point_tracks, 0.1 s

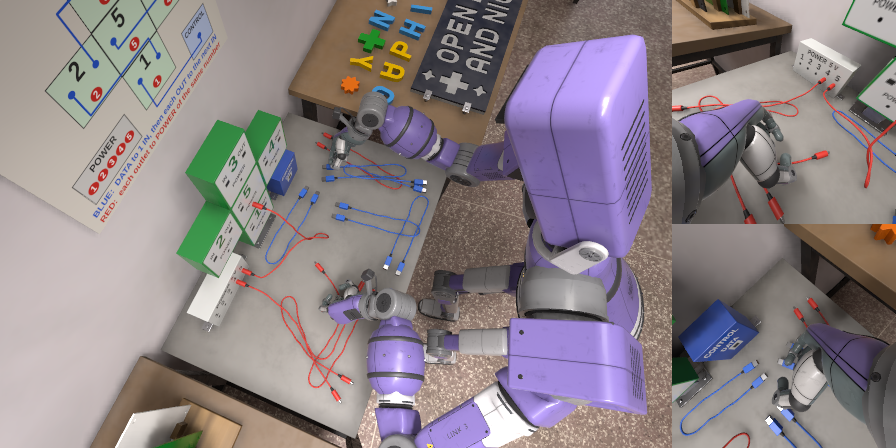R -14 -159 1142, -37 86 35, -16 -43 89, 12, tips 17 28 106, 17 66 108, 7 44 74, -10 40 66. L -1 172 1040, -19 -31 93, 77 -64 -5, 13, tips 18 -28 106, 17 -66 108, 7 -44 74, -10 -40 66. Base. Camera 1094, -1 -36 -93
0: (346.3, 127.0, 1.100)
1: (331.1, 168.7, 1.128)
2: (329.4, 165.3, 1.156)
3: (0.017, 0.028, 0.106)
4: (0.017, 0.066, 0.108)
5: (0.007, 0.044, 0.074)
6: (-0.010, 0.040, 0.066)
10: (344.5, 313.5, 0.929)
11: (339.4, 285.5, 1.040)
12: (329.7, 293.4, 1.041)
13: (0.018, -0.028, 0.106)
14: (0.017, -0.066, 0.108)
15: (0.007, -0.044, 0.074)
16: (-0.010, -0.040, 0.066)
base: (0.000, 0.000, 0.000)

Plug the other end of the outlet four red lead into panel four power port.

0: (347.3, 124.2, 1.100)
1: (331.8, 166.0, 1.126)
2: (330.0, 162.8, 1.154)
3: (0.017, 0.028, 0.107)
5: (0.007, 0.044, 0.073)
10: (354.8, 299.4, 0.942)
11: (346.7, 277.5, 1.057)
12: (336.5, 284.6, 1.054)
14: (0.017, -0.067, 0.108)
